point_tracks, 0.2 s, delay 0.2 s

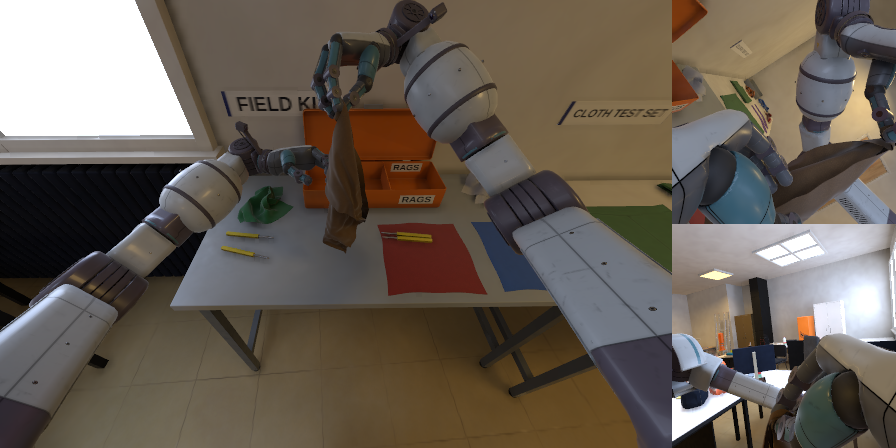R 10 -210 431, -18 98 -8, -89 -20 -40, 0, tips 20 56 150, 31 68 153, 5 67 153. L -45 -113 569, 47 60 -65, -88 33 -33, 32, tips 22 -33 152, 30 -84 155, 6 -86 154. Base. Head 0 45. Camera 1446, 0 -71 -71
0: (352.6, 42.9, 0.440)
1: (345.5, 107.2, 0.435)
2: (335.6, 102.8, 0.427)
3: (0.020, 0.056, 0.150)
4: (0.031, 0.068, 0.153)
5: (0.005, 0.067, 0.153)
10: (297.1, 154.0, 0.646)
11: (305.6, 178.1, 0.560)
12: (325.7, 172.2, 0.577)
13: (0.022, -0.033, 0.152)
14: (0.030, -0.084, 0.155)
15: (0.006, -0.086, 0.154)
base: (0.000, 0.000, 0.000)
head: (0.001, 0.786)

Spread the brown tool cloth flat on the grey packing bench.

0: (352.3, 42.9, 0.440)
1: (345.2, 107.2, 0.435)
2: (335.3, 102.8, 0.427)
3: (0.025, 0.074, 0.142)
4: (0.030, 0.054, 0.147)
5: (0.006, 0.061, 0.150)
10: (296.5, 160.0, 0.624)
11: (304.5, 186.2, 0.537)
12: (326.4, 179.7, 0.554)
13: (0.021, -0.031, 0.153)
14: (0.030, -0.086, 0.154)
